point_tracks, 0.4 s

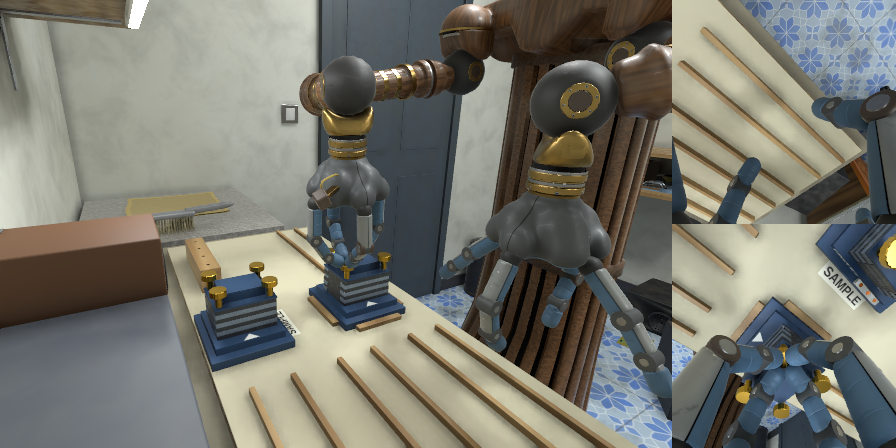R 20 59 663, 1 92 39, -41 -35 84, 9, tips 0 -15 173, 17 -1 175, 1 14 175, -15 3 175. L 250 135 500, -2 95 31, 87 -13 47, 88, tips 0 54 179, 146 0 158, 0 -54 179, -146 0 157. Camera 391, 2 -95 -31
0: (346.5, 191.1, 0.616)
1: (349.9, 260.1, 0.651)
2: (342.6, 253.0, 0.676)
3: (0.000, -0.015, 0.173)
4: (0.017, -0.001, 0.175)
5: (0.001, 0.014, 0.175)
6: (-0.015, 0.003, 0.175)
10: (542.3, 239.8, 0.463)
11: (549.6, 314.9, 0.526)
12: (497.4, 336.3, 0.475)
13: (0.000, 0.054, 0.179)
14: (0.146, 0.000, 0.158)
15: (0.000, -0.054, 0.179)
16: (-0.146, 0.000, 0.157)

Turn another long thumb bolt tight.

0: (346.7, 194.2, 0.617)
1: (352.7, 265.1, 0.645)
2: (339.9, 253.7, 0.684)
3: (0.000, -0.026, 0.178)
4: (0.024, 0.000, 0.178)
5: (0.000, 0.025, 0.178)
6: (-0.025, 0.000, 0.178)
10: (542.0, 240.0, 0.463)
11: (549.4, 315.1, 0.526)
12: (497.2, 336.5, 0.475)
13: (0.000, 0.055, 0.179)
14: (0.146, 0.000, 0.157)
16: (-0.146, 0.000, 0.158)
